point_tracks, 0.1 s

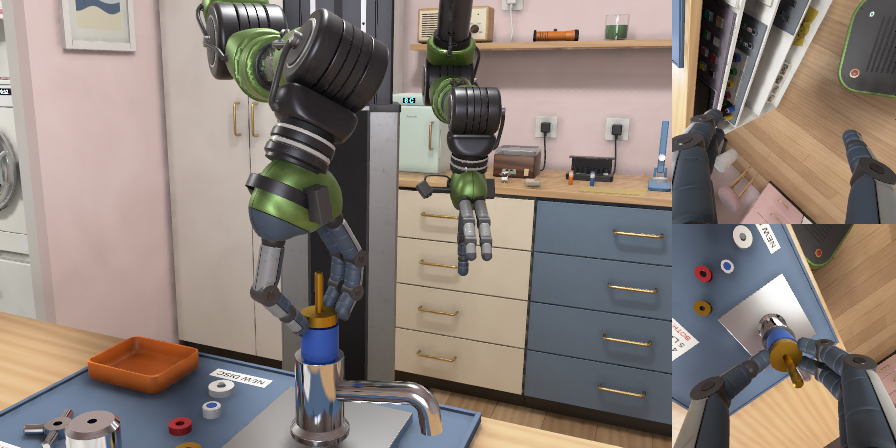R -19 84 638, 16 92 35, 77 -34 54, 27, tips 0 -22 145, 12 22 146, -12 22 146. L 214 56 1047, -2 97 -23, 3 23 97, 126, tips 0 75 145, 12 -74 147, -12 -74 147. Base. Camera 375, 0 -97 -22
0: (292.9, 193.3, 0.596)
1: (296.3, 319.8, 0.625)
2: (334.5, 299.9, 0.650)
3: (0.000, -0.022, 0.145)
4: (0.012, 0.022, 0.146)
5: (-0.012, 0.022, 0.146)
10: (467.2, 185.8, 1.074)
11: (462.2, 265.9, 1.118)
12: (477.7, 249.9, 0.976)
13: (0.000, 0.075, 0.145)
14: (0.012, -0.074, 0.147)
15: (-0.012, -0.074, 0.147)
base: (0.000, 0.000, 0.000)

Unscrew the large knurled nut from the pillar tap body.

0: (309.8, 195.0, 0.587)
1: (313.4, 319.1, 0.623)
2: (322.6, 301.7, 0.650)
3: (0.000, -0.009, 0.140)
4: (0.012, 0.012, 0.143)
5: (-0.012, 0.013, 0.144)
10: (467.3, 185.8, 1.074)
11: (462.3, 265.9, 1.118)
12: (477.8, 250.0, 0.976)
